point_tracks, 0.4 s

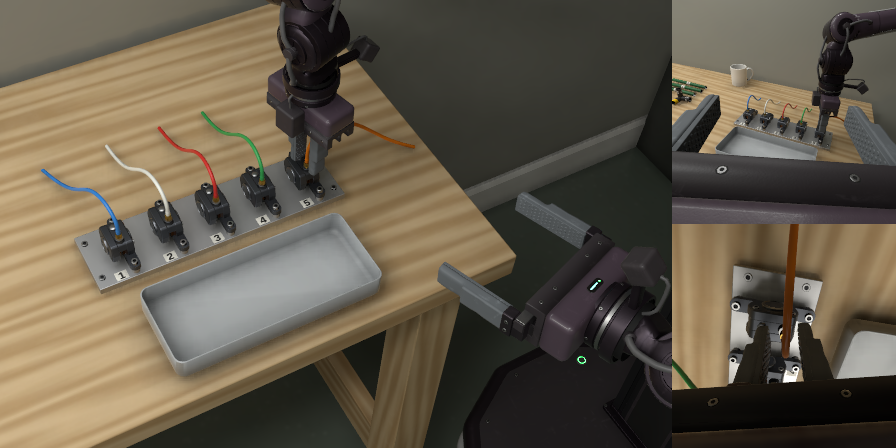R -37 -87 1376, -5 63 78, 70 58 -42, 24. L 143 16 966, -74 -50 45, 67 -54 51, 110. Camera 1084, 5 -63 -78
0: (309.9, 90.0, 1.283)
1: (295.2, 147.2, 1.385)
2: (318.2, 165.7, 1.367)
10: (601.9, 310.2, 0.913)
11: (531.2, 202.9, 1.000)
12: (447.1, 280.1, 0.933)

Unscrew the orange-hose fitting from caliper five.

0: (309.8, 90.2, 1.283)
1: (301.4, 152.4, 1.380)
2: (311.9, 160.8, 1.372)
10: (601.8, 310.4, 0.913)
11: (531.1, 203.0, 1.000)
12: (447.0, 280.2, 0.933)
